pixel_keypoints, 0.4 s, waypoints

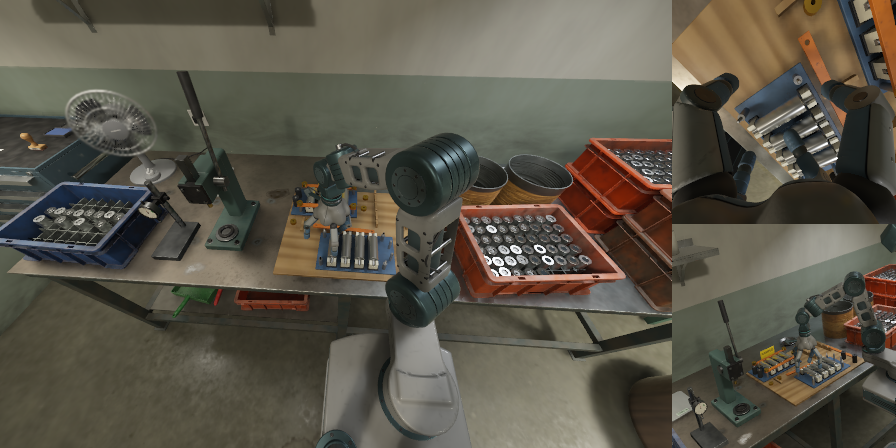R -13 31 765, -1 63 78, 99 -9 8, 78, tips 0 -85 157, 75 0 158, 0 12 152, -76 0 158. Base. Head 4 50. Camera 1543, 0 -64 -77

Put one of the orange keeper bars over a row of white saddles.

R492466523481511503502494537t500519501i483500500m500511506r518500500 B500500500
